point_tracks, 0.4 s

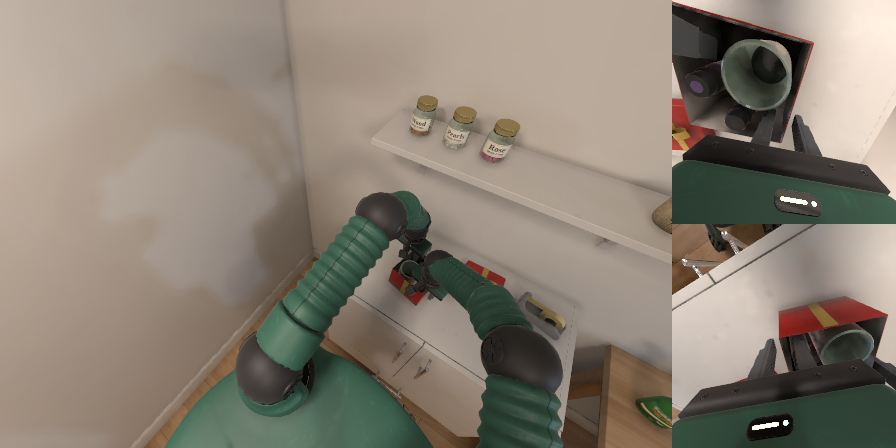R 305 229 890, 17 49 85, -67 -58 47, 29. L 279 116 983, 17 49 86, -67 -58 47, 30. Base. Head 49 51. Camera 1764, 0 -62 -78
0: (430.2, 280.0, 0.787)
1: (431.4, 296.1, 0.879)
2: (419.4, 285.9, 0.901)
10: (412.6, 240.1, 0.880)
11: (404.6, 249.9, 0.994)
12: (415.4, 258.4, 0.971)
base: (0.000, 0.000, 0.000)
head: (0.848, 0.895)

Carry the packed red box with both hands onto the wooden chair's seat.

0: (430.2, 280.0, 0.788)
1: (427.7, 292.9, 0.886)
2: (422.8, 288.8, 0.895)
10: (412.5, 240.0, 0.880)
11: (407.8, 252.4, 0.987)
12: (412.1, 255.8, 0.978)
